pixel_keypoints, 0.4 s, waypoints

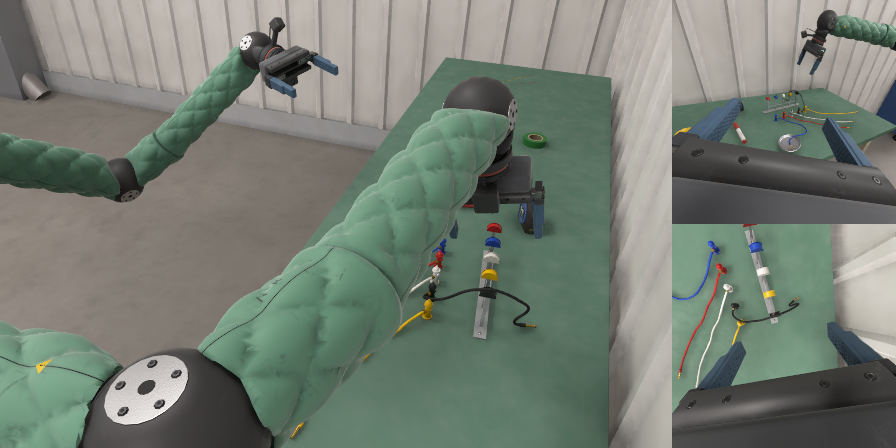R 235 7 799, 29 68 67, 92 -1 -39, 110. L -51 -314 1177, 67 49 -56, -74 52 -43, 110. Camera 707, -1 -81 -58

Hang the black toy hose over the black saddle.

done
